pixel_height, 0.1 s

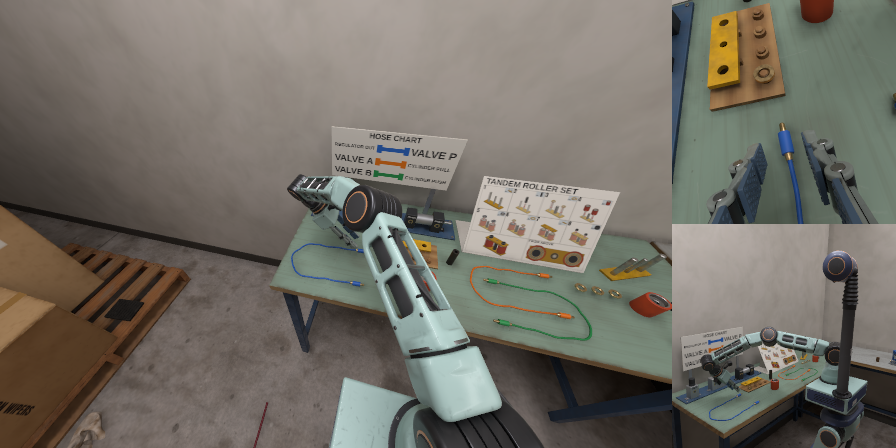R 65 643 568, 64 76 -13, -19 0 -98, 39. Base. Head 14 45. Camera 717, 0 70 71, 100 0 0

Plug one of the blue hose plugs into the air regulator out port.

R355241060500499501495 B500500500 E500500
